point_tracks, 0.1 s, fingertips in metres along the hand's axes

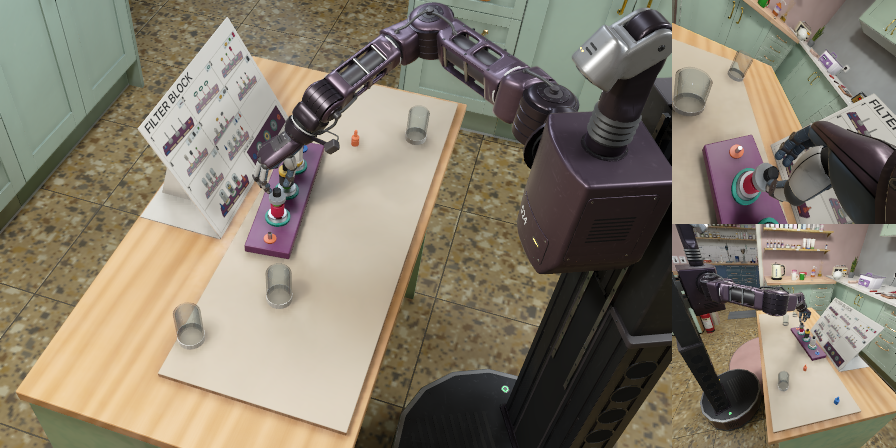R -118 -79 1473, -4 68 74, -94 23 -26, 25, tips 13 20 105, 20 58 105, 5 58 105, -8 34 52, -19 34 46. Base. Camera 1168, 4 -68 -74
0: (274.7, 137.6, 1.385)
1: (286.8, 181.0, 1.479)
2: (265.3, 185.8, 1.467)
3 thumb: (0.013, 0.020, 0.105)
4 index: (0.020, 0.058, 0.105)
5 middle: (0.005, 0.058, 0.105)
6 ring: (-0.008, 0.034, 0.052)
7 little: (-0.019, 0.034, 0.046)
base: (0.000, 0.000, 0.000)

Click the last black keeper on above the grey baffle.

0: (274.9, 137.6, 1.385)
1: (286.4, 181.1, 1.478)
2: (266.1, 185.6, 1.468)
3 thumb: (0.012, 0.023, 0.104)
4 index: (0.020, 0.055, 0.105)
5 middle: (0.005, 0.055, 0.105)
6 ring: (-0.008, 0.034, 0.055)
7 little: (-0.018, 0.032, 0.049)
